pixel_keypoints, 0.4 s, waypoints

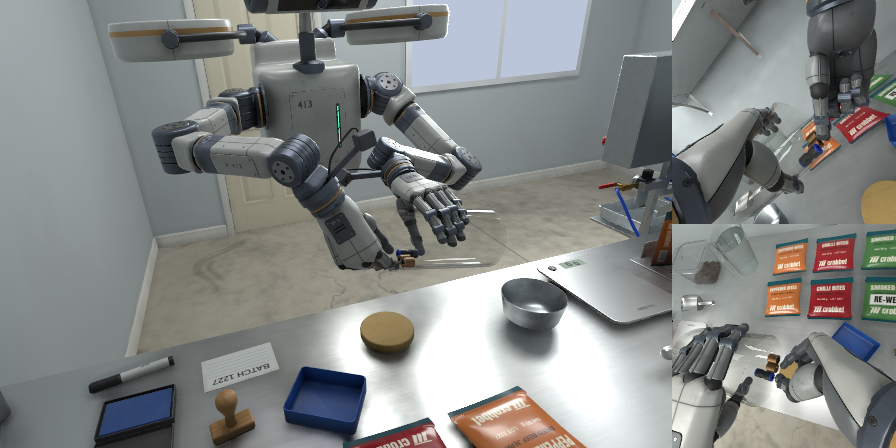R 88 47 675, 57 30 77, 24 83 -50, 0, tips 16 41 122, 14 68 127, 7 45 63, -10 41 56, -22 41 52. L 156 34 680, 28 95 -14, -16 19 97, 95, tips 13 3 124, 20 -110 119, 3 -103 126, -13 -103 123, -28 -105 101. Camera 526, -6 -90 -42

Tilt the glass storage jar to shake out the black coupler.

R514513501551531502556551499t503526487i508460480m499501499r500501500l500501500 L567434502580539495601528516t500469501i503507503m500523500r501505501
